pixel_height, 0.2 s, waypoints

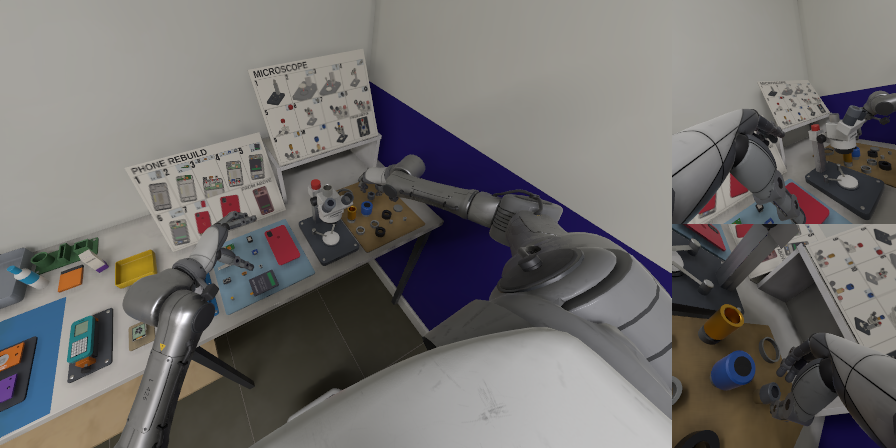R 139 676 732, 8 94 34, -87 -10 49, 36, tips 14 25 134, 26 77 136, 7 78 135, -11 43 71. L -216 520 372, 48 73 48, 9 50 -86, 104, tips 9 10 133, 25 -112 135, 7 -113 135, -11 -113 131. Base. Head -29 50. Camera 742, 0 77 64, 100 0 0

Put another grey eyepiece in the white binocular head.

R370193051500500500491t501505500i500494500m500495500r500500499 L249242222 B500500500 E501500
